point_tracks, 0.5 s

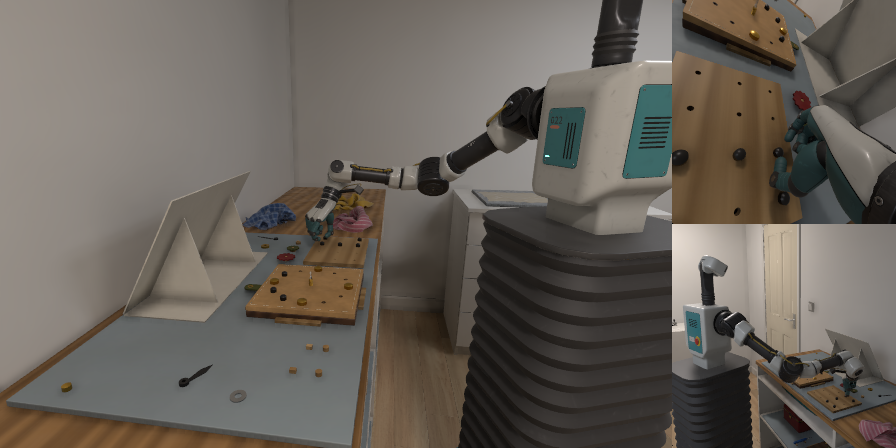R -46 55 1223, 0 96 27, -63 21 -75, 14, tips 18 27 106, 17 67 108, 7 43 75, -10 40 66, -21 39 59. Base. Camera 434, 0 -96 -28
0: (321.0, 204.4, 1.190)
1: (324.6, 238.3, 1.235)
2: (317.9, 240.8, 1.210)
3: (0.018, 0.027, 0.106)
4: (0.017, 0.067, 0.108)
5: (0.007, 0.043, 0.075)
6: (-0.010, 0.040, 0.066)
7: (-0.021, 0.039, 0.059)
base: (0.000, 0.000, 0.000)

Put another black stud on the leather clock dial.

0: (321.1, 205.0, 1.190)
1: (324.7, 238.8, 1.235)
2: (318.0, 241.4, 1.210)
3: (0.018, 0.026, 0.106)
4: (0.017, 0.068, 0.109)
6: (-0.010, 0.041, 0.066)
